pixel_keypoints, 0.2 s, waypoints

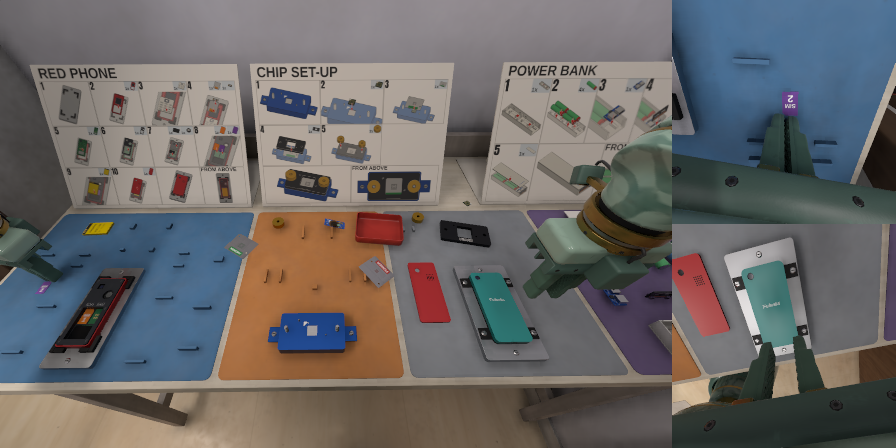R 289 89 375, 0 67 74, 100 -1 1, 21. L -538 94 507, 1 63 78, -98 -13 12, 3. Base. Head 0 48. Camera 451, 0 -67 -74

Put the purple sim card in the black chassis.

R771511499 L151521497207575498220577497 B500500500
